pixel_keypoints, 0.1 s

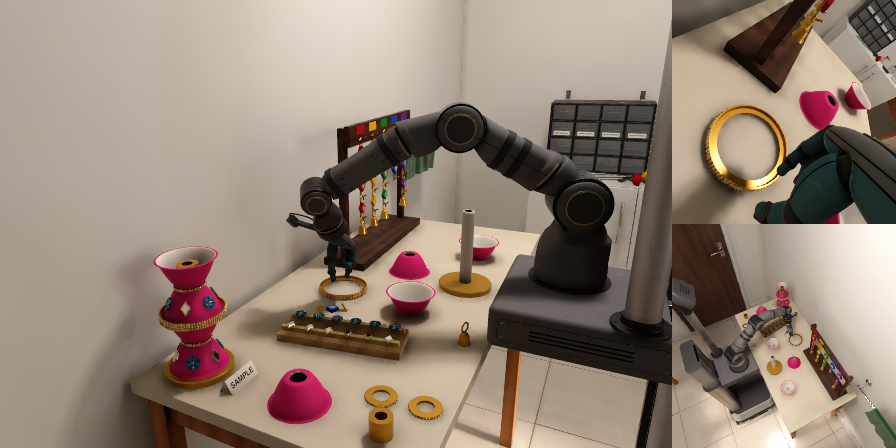R 11 117 1161, -6 98 17, 68 -9 73, 20, tips 13 17 104, 13 61 106, 5 36 62. Base. Camera 537, -3 -95 -31

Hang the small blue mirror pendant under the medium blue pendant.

R493522451491602471501594465t500500500i500500500m500500500 B500500500
